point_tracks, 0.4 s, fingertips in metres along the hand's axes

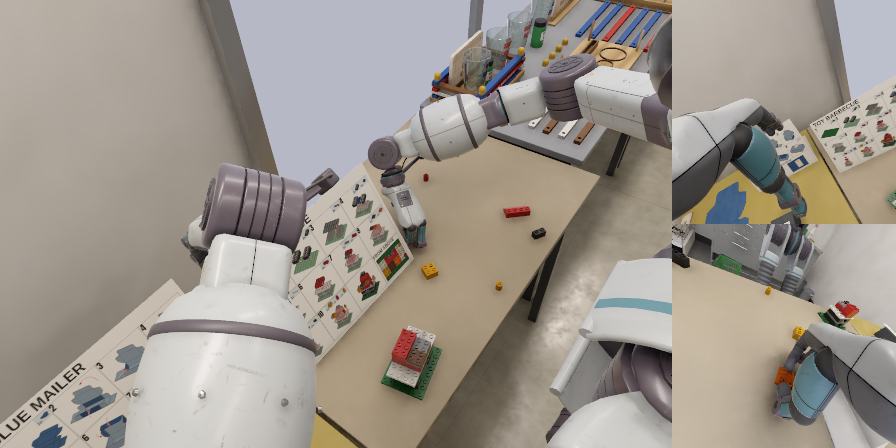R 207 39 1358, 13 67 73, 26 69 -67, 13, tips 24 34 133, 26 80 135, 9 54 84. L -125 76 694, 12 66 74, 76 42 -50, 119, tips 22 14 152, 30 -130 154, 6 -130 154. Base. Camera 1052, -12 -66 -74
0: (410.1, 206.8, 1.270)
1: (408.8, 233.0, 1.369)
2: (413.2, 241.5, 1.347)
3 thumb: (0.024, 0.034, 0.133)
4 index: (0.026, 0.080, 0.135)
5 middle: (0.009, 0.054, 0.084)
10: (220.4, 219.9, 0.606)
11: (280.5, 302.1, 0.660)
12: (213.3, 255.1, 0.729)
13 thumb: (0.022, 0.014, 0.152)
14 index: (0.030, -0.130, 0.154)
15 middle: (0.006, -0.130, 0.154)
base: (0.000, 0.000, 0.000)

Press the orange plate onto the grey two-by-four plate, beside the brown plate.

0: (414.3, 205.3, 1.256)
1: (413.7, 233.7, 1.350)
2: (416.2, 239.0, 1.336)
3 thumb: (0.024, 0.036, 0.132)
4 index: (0.026, 0.076, 0.134)
10: (220.3, 219.8, 0.606)
11: (280.4, 301.9, 0.660)
12: (213.3, 255.0, 0.729)
